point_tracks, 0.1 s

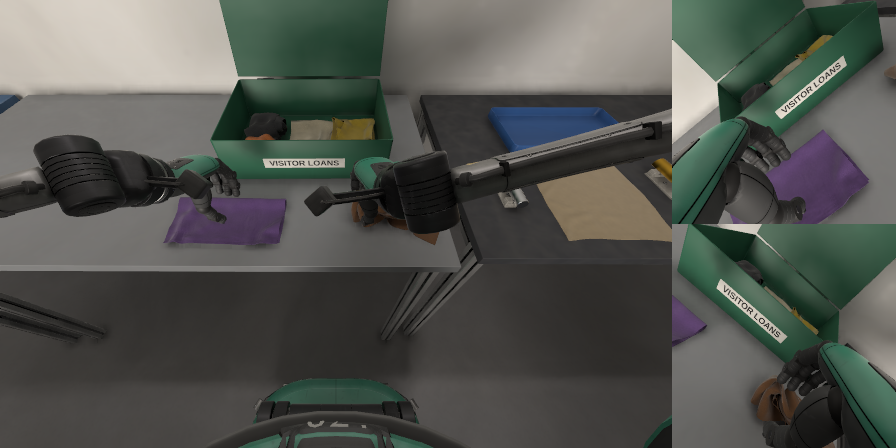R 48 -34 464, -5 45 89, -15 -89 44, 44, tips 15 17 124, 21 76 125, 4 76 125, -13 77 122, -27 78 109. L -202 -38 472, 11 50 86, -16 86 -48, 44, tips 15 -18 124, 21 -76 125, 4 -76 125, -13 -77 122, -28 -79 109. Base. Head 0 46. Camera 475, 0 -59 -81
0: (373.1, 160.1, 0.357)
1: (364.6, 219.7, 0.450)
2: (357.9, 189.6, 0.478)
3: (0.015, 0.017, 0.124)
4: (0.021, 0.076, 0.125)
5: (0.004, 0.076, 0.125)
6: (-0.013, 0.077, 0.122)
7: (-0.027, 0.078, 0.109)
10: (186.1, 155.1, 0.369)
11: (219.0, 217.1, 0.457)
12: (231.6, 188.8, 0.488)
13: (0.015, -0.018, 0.124)
14: (0.021, -0.076, 0.125)
15: (0.004, -0.076, 0.125)
16: (-0.013, -0.077, 0.122)
17: (-0.028, -0.079, 0.109)
base: (0.000, 0.000, 0.000)
head: (0.001, 0.798)

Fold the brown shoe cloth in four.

0: (371.9, 160.1, 0.357)
1: (363.8, 219.6, 0.450)
2: (357.1, 189.6, 0.478)
4: (0.021, 0.077, 0.125)
10: (184.9, 155.3, 0.370)
11: (218.2, 217.2, 0.457)
12: (230.8, 189.0, 0.488)
15: (0.004, -0.077, 0.125)
16: (-0.013, -0.076, 0.121)
base: (0.000, -0.033, 0.000)
head: (0.001, 0.796)
